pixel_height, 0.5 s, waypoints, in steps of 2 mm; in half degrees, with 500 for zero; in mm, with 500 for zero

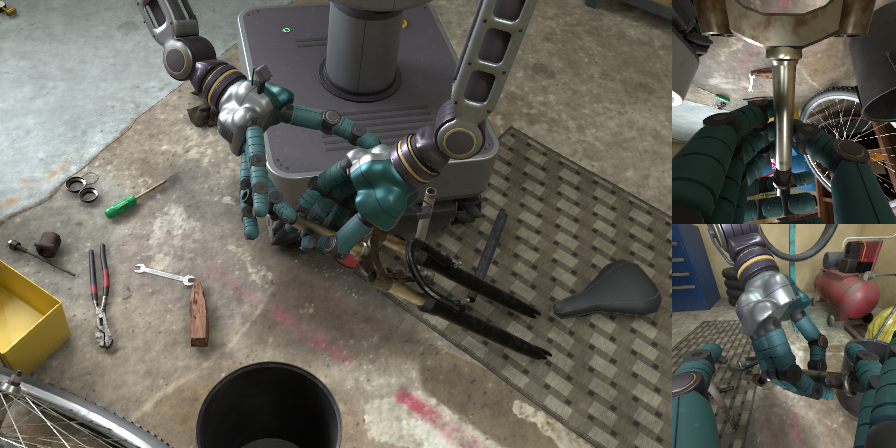R 46 934 905, 75 20 -63, -64 2 -77, 200, tips 0 -116 232, 37 161 210, 0 113 235, -37 165 205. L 28 1033 847, -63 77 -2, 4 1 -100, 0, tips 0 15 231, 37 -5 232, 0 -7 235, -37 -6 234. Camera 1402, 5 76 65, 100 -7 0

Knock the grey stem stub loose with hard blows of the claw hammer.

R324177228500498512502t500500500i500504496m500516493r500489510 L313232186500500501501t500484493i500502499m500511496r500512495
